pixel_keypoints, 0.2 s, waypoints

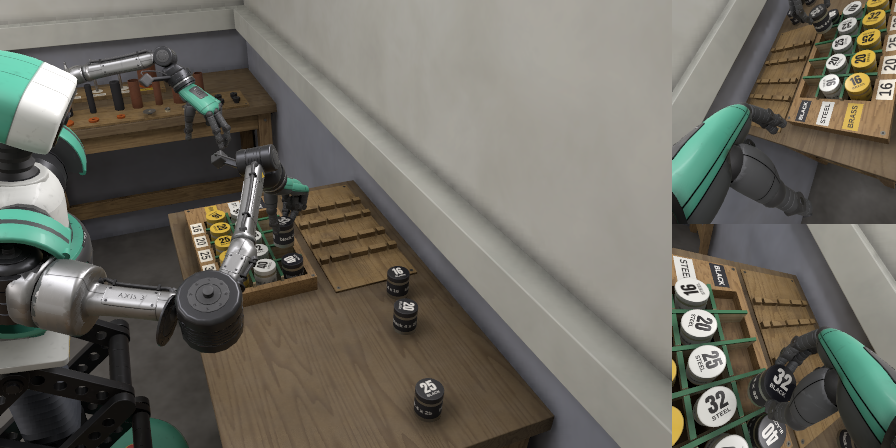R -115 -6 1239, 0 85 53, 42 -48 77, 39, tips 15 19 124, 24 73 126, 7 73 125, -10 43 56, -22 42 51. L -337 -218 1473, -1 85 53, -91 -22 35, 93, tips 15 7 124, 24 -101 126, 7 -101 125, -10 -40 66, -21 -39 60. Base. Camera 1642, -1 -84 -54

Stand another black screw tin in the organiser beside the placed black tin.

R444428505442509509451493500t502521495i499489498m500490497r500500500l501500500 L364306500t500500500i500500500m500499499r500500500l500500500 B500500500
